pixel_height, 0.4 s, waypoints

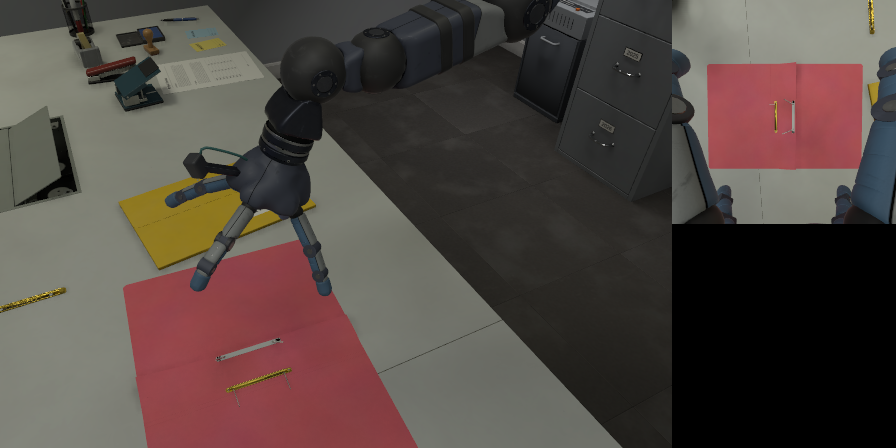R -118 486 524, -37 91 -15, 33 29 90, 150, tips 0 -112 127, 114 0 129, 0 114 129, -114 0 129. Base. Camera 726, 0 64 77, 100 0 0

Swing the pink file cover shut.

R250303142500500500500t500499499i500500500m500500500r500500500 B500500500
